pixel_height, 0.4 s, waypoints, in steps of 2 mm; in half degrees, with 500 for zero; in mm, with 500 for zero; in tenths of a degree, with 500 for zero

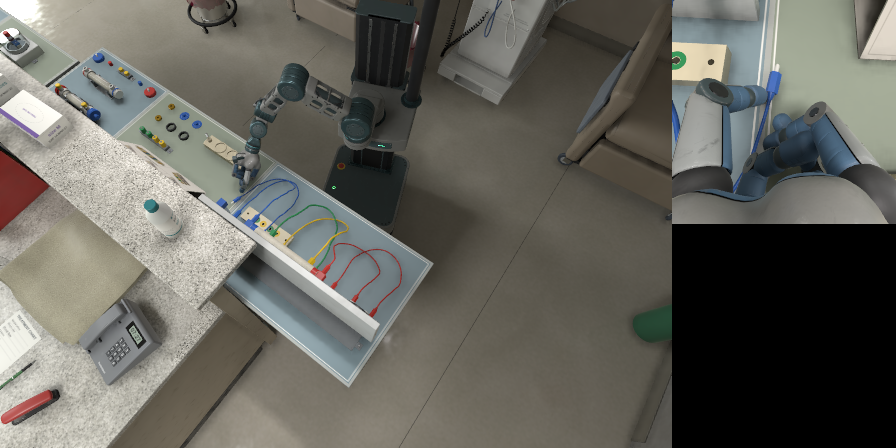R -442 1428 838, -39 73 -56, -30 47 83, 16, tips 0 -39 158, -16 0 125, 0 -4 144, 23 0 95. Base. Camera 2247, -3 91 41, 100 3 0

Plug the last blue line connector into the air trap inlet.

R235192398501499501485t500500499i496500496m500496497r501500503 B500500500
